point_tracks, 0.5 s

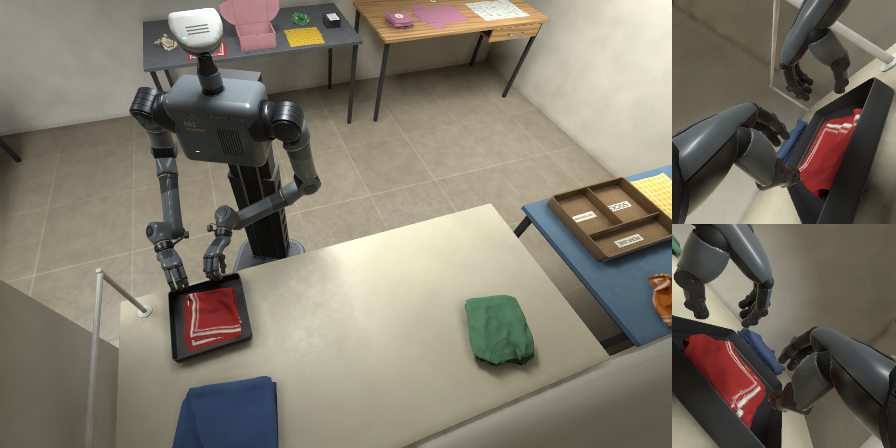R -563 218 1219, 20 95 24, 51 11 -85, 44, tips 17 17 123, 26 77 124, 6 77 124, -15 77 121. L -443 185 1249, 15 96 23, 28 -27 92, 43, tips 17 -17 124, 26 -77 125, 6 -77 125, -15 -77 121. Base. Camera 1252, 4 -59 -81
0: (171.0, 252.1, 1.191)
1: (180.3, 280.4, 1.247)
2: (182.3, 284.9, 1.192)
3: (0.017, 0.017, 0.123)
4: (0.026, 0.077, 0.124)
5: (0.006, 0.077, 0.124)
6: (-0.015, 0.077, 0.121)
10: (209.6, 242.0, 1.221)
11: (222.1, 269.0, 1.278)
12: (211.8, 275.8, 1.220)
13: (0.017, -0.017, 0.124)
14: (0.026, -0.077, 0.125)
15: (0.006, -0.077, 0.125)
16: (-0.015, -0.077, 0.121)
base: (0.000, 0.000, 0.000)

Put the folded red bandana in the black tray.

0: (165.6, 242.7, 1.152)
1: (176.0, 268.7, 1.225)
2: (178.8, 275.5, 1.173)
3: (0.017, 0.016, 0.123)
4: (0.027, 0.077, 0.124)
6: (-0.016, 0.077, 0.121)
10: (205.5, 232.7, 1.179)
11: (218.7, 257.8, 1.255)
12: (208.6, 266.6, 1.199)
13: (0.017, -0.016, 0.124)
14: (0.027, -0.076, 0.125)
15: (0.006, -0.076, 0.125)
16: (-0.016, -0.077, 0.121)
